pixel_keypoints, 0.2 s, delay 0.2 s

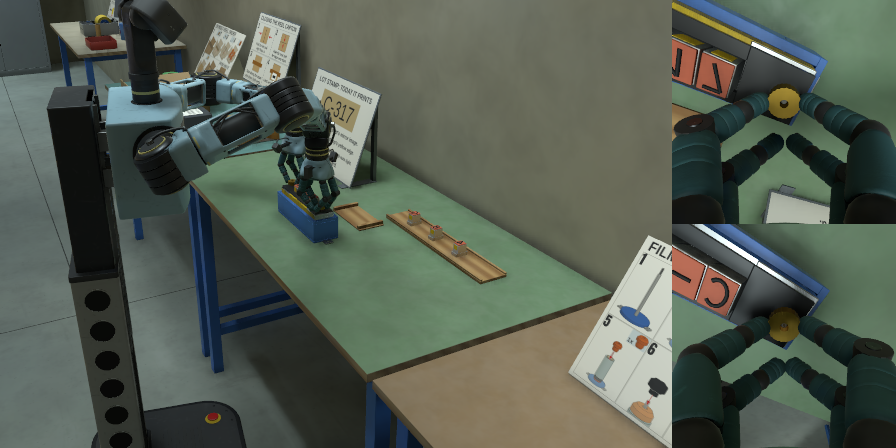R -48 -49 1809, 0 91 42, 86 22 -47, 19, tips 18 -17 131, 19 18 131, -19 8 128, -19 -6 127. L -114 -133 1990, 0 91 43, -78 -27 57, 20, tips 18 18 131, 19 -18 131, -19 -8 128, -19 10 128. Base. Camera 826, 0 -91 -42

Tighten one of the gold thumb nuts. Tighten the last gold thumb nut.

R477405506477465506479471505t500508498i500489496m500501499r500500500 L461373494462430495463435495t500491497i500512496m500503499r500498499 B500500500
